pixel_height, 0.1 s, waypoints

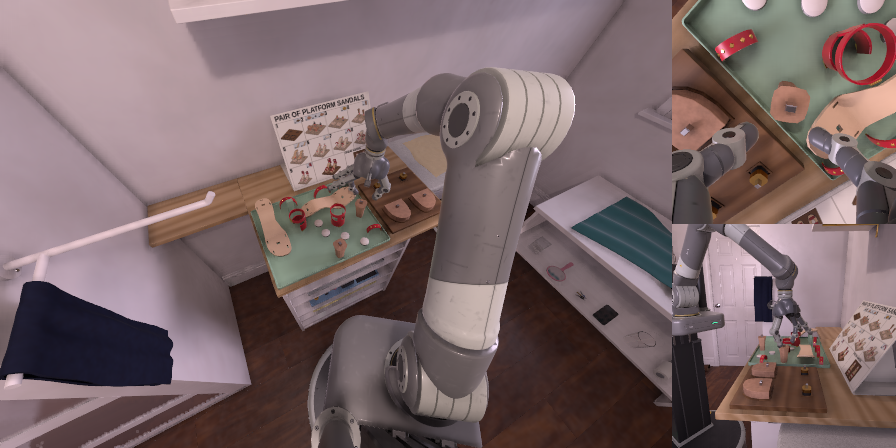R 107 643 588, -5 100 2, -96 -5 28, 50, tips 0 -38 176, 30 125 157, 0 35 178, -30 123 159. Camera 757, 0 82 57, 100 0 0

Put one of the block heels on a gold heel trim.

R362194120500516500501t500500500i500500500m500500500r500502498
